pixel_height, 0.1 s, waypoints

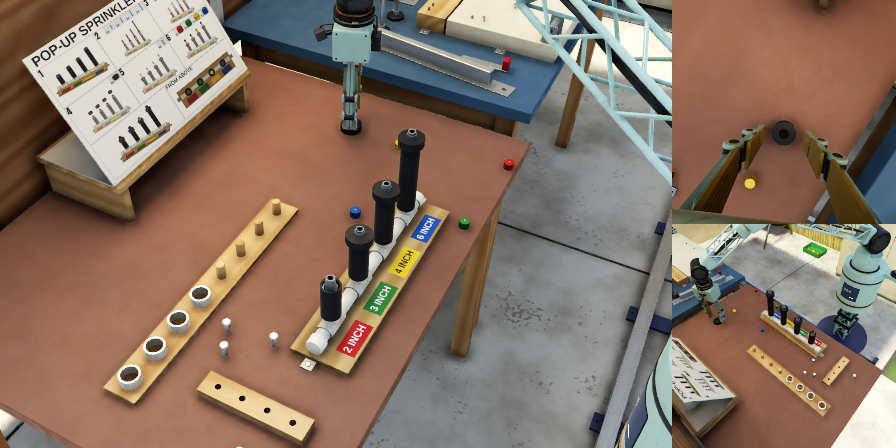R 40 1053 1490, 0 100 0, 12 0 99, 74. Camera 1109, 0 69 72, 100 0 0

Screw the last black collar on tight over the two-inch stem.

R351119028500501500500
